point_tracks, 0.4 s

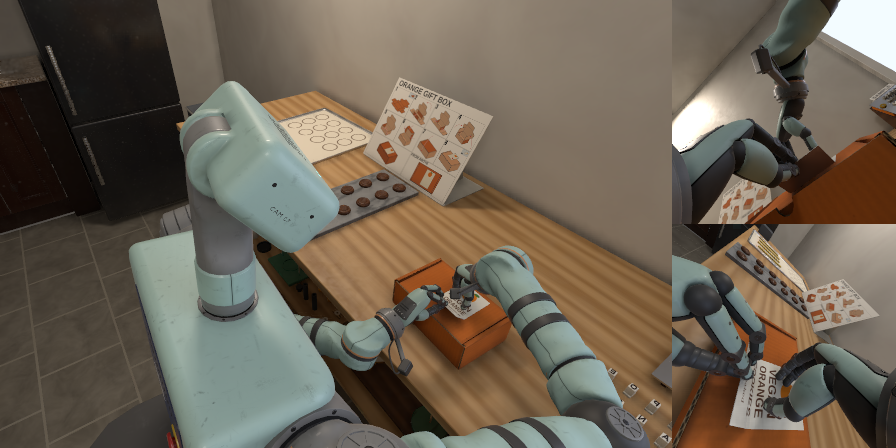R 269 159 896, 1 78 62, -6 -62 78, 26, tips 13 20 104, 18 57 105, 3 59 105. L 219 162 866, 77 9 63, -32 91 26, 0, tips 13 -32 104, 18 -40 105, 4 -42 105. Base. Camera 757, 0 -79 -61
0: (471.4, 256.0, 0.822)
1: (463.5, 305.3, 0.879)
2: (457.3, 289.1, 0.914)
3: (0.013, 0.020, 0.104)
4: (0.018, 0.057, 0.105)
5: (0.003, 0.059, 0.105)
10: (401.9, 303.0, 0.790)
11: (438.8, 305.5, 0.869)
12: (442.6, 297.2, 0.863)
13: (0.013, -0.032, 0.104)
14: (0.018, -0.040, 0.105)
15: (0.004, -0.042, 0.105)
base: (0.000, 0.000, 0.000)

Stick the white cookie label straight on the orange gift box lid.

0: (471.1, 259.4, 0.827)
1: (462.2, 305.7, 0.889)
2: (458.0, 294.7, 0.913)
3: (0.013, 0.029, 0.103)
4: (0.018, 0.053, 0.104)
5: (0.003, 0.055, 0.104)
10: (401.9, 302.8, 0.789)
11: (438.8, 305.4, 0.867)
12: (442.7, 296.9, 0.862)
13: (0.013, -0.030, 0.104)
14: (0.018, -0.041, 0.105)
15: (0.004, -0.043, 0.105)
